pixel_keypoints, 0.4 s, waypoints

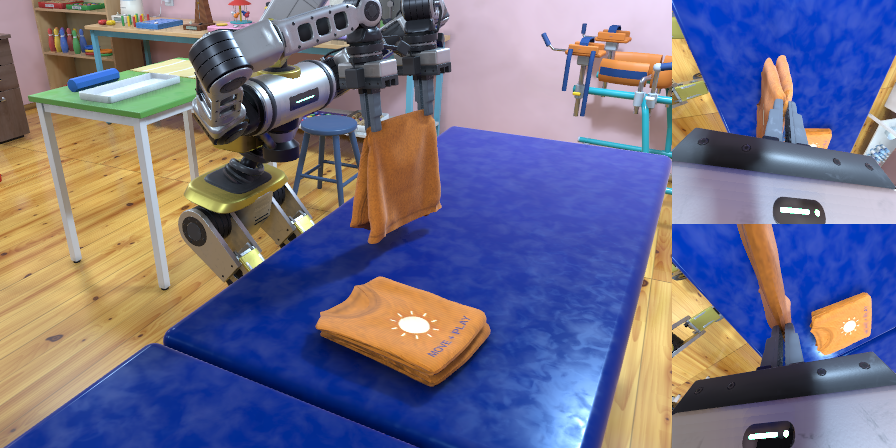R 72 -191 1191, 12 94 32, 69 15 -71, 5. L 188 -241 1294, 12 94 33, 69 16 -71, 6. Base. Camera 615, -1 -90 -43

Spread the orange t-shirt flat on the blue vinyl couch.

R517256508519350505527351498 L585243486593332481586332480 B501500500
